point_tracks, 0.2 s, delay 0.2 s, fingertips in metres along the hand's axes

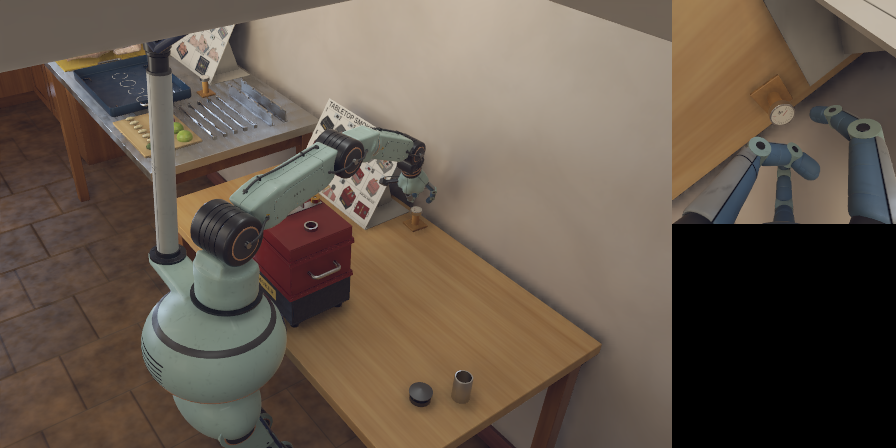R 253 -73 2180, 17 57 80, 48 -76 44, 57, tips 0 27 105, 36 21 147, -35 20 147. Base. Camera 1301, 2 -82 -58
0: (411.4, 176.6, 2.084)
1: (409.3, 209.2, 2.163)
2: (419.5, 191.3, 2.197)
3 thumb: (0.000, 0.027, 0.105)
4 index: (0.036, 0.021, 0.147)
5 middle: (-0.035, 0.020, 0.147)
base: (0.000, 0.000, 0.000)

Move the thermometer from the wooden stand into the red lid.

0: (410.9, 187.3, 2.104)
1: (408.8, 219.2, 2.183)
2: (418.9, 201.4, 2.217)
3 thumb: (0.000, 0.026, 0.102)
